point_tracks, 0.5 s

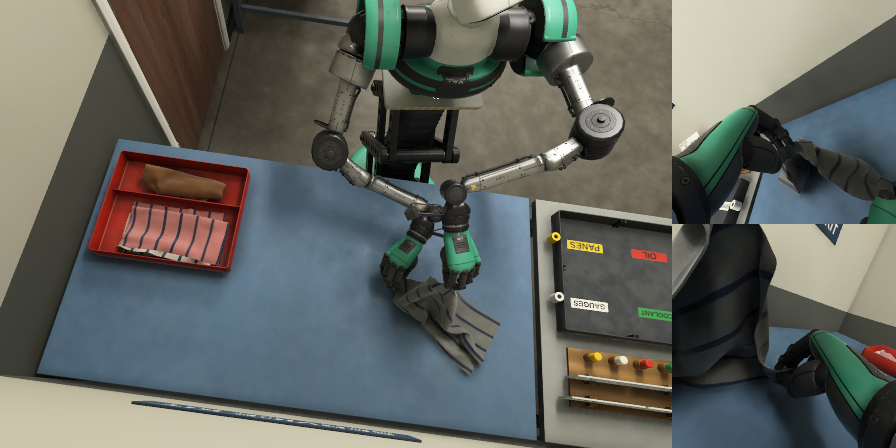R 170 170 1253, -18 85 49, -66 26 -70, 0, tips 15 44 122, 22 54 125, 4 56 124, -12 51 122, -28 54 109. L 271 136 1095, 0 66 75, -22 -74 64, 0, tips 18 -45 122, 22 -57 125, 4 -57 124, -13 -52 122, -28 -55 109. Base. Camera 2083, 7 -36 -93
0: (407.4, 248.7, 1.194)
1: (398.4, 283.3, 1.260)
2: (394.3, 285.9, 1.246)
3: (0.015, 0.044, 0.122)
4: (0.022, 0.054, 0.125)
5: (0.004, 0.056, 0.124)
6: (-0.012, 0.051, 0.122)
7: (-0.028, 0.054, 0.109)
10: (457.0, 248.6, 1.005)
11: (445.5, 275.8, 1.101)
12: (448.6, 282.5, 1.089)
13: (0.018, -0.045, 0.122)
14: (0.022, -0.057, 0.125)
15: (0.004, -0.057, 0.124)
16: (-0.013, -0.052, 0.122)
17: (-0.028, -0.055, 0.109)
base: (0.000, 0.000, 0.000)

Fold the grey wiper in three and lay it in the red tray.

0: (394.3, 247.1, 1.167)
1: (389.7, 280.8, 1.240)
2: (386.9, 284.9, 1.224)
3: (0.017, 0.055, 0.117)
4: (0.020, 0.045, 0.121)
5: (0.004, 0.054, 0.123)
6: (-0.013, 0.051, 0.122)
10: (459.4, 247.2, 1.006)
11: (446.5, 275.0, 1.102)
12: (448.7, 281.8, 1.089)
13: (0.019, -0.066, 0.110)
14: (0.020, -0.043, 0.119)
15: (0.004, -0.050, 0.121)
17: (-0.028, -0.056, 0.109)
